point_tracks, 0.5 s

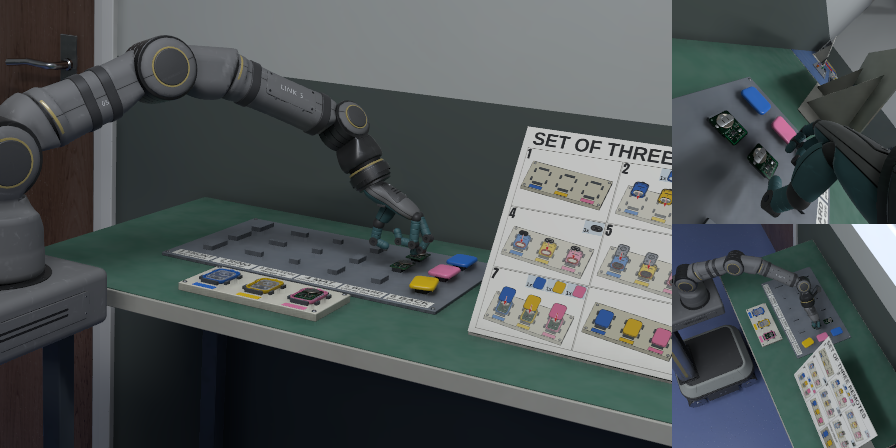R 97 47 1736, -7 97 24, 88 18 -44, 23, tips 13 15 91, 13 64 92, 5 37 63. Base. Camera 503, 6 -97 -25
0: (404.5, 177.7, 1.707)
1: (385.4, 250.7, 1.745)
2: (410.4, 255.9, 1.727)
3: (0.013, 0.015, 0.091)
4: (0.013, 0.064, 0.092)
5: (0.005, 0.037, 0.063)
base: (0.000, 0.000, 0.000)

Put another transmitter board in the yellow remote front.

0: (409.3, 181.3, 1.722)
1: (390.9, 253.7, 1.761)
2: (415.8, 258.7, 1.742)
3: (0.013, 0.014, 0.091)
4: (0.013, 0.063, 0.091)
